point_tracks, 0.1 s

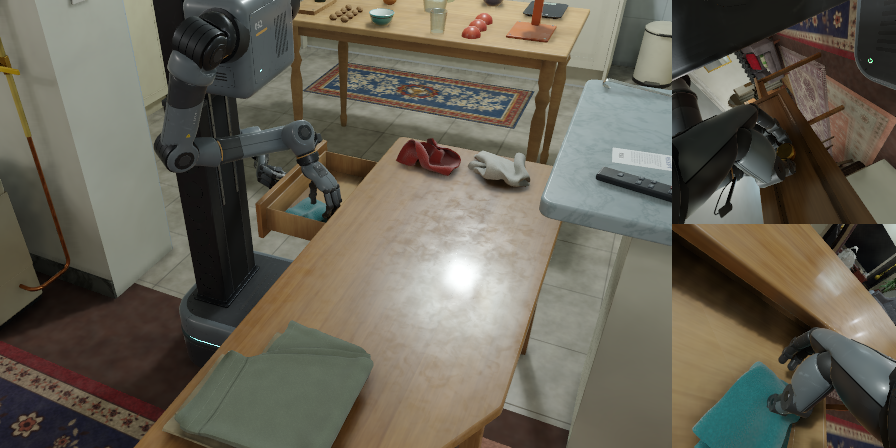R -38 -55 1837, -13 80 59, 78 45 -44, 50, tips 17 13 123, 27 80 125, 6 80 125, -16 80 121. L -158 -129 1993, 87 46 -17, 42 -52 75, 14, tips 16 -29 123, 25 -63 125, 6 -54 125, -13 -53 121. Base. Camera 1657, -1 -82 -57
0: (326.9, 169.1, 1.766)
1: (312.7, 198.8, 1.852)
2: (331.2, 209.4, 1.821)
3: (0.017, 0.013, 0.123)
4: (0.027, 0.080, 0.125)
5: (0.006, 0.080, 0.125)
6: (-0.016, 0.080, 0.121)
10: (252.4, 165.3, 2.014)
11: (287.3, 179.5, 2.006)
12: (282.2, 184.5, 1.981)
13: (0.016, -0.029, 0.123)
14: (0.025, -0.063, 0.125)
15: (0.006, -0.054, 0.125)
16: (-0.013, -0.053, 0.121)
base: (0.000, 0.000, 0.000)

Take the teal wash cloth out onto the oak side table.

0: (327.1, 176.2, 1.778)
1: (313.1, 205.4, 1.865)
2: (331.6, 216.0, 1.834)
3: (0.017, 0.013, 0.124)
6: (-0.015, 0.081, 0.121)
10: (251.8, 165.4, 2.014)
11: (285.7, 180.8, 2.001)
12: (282.7, 183.8, 1.986)
13: (0.021, -0.060, 0.110)
14: (0.023, -0.043, 0.117)
15: (0.006, -0.045, 0.120)
16: (-0.014, -0.054, 0.121)
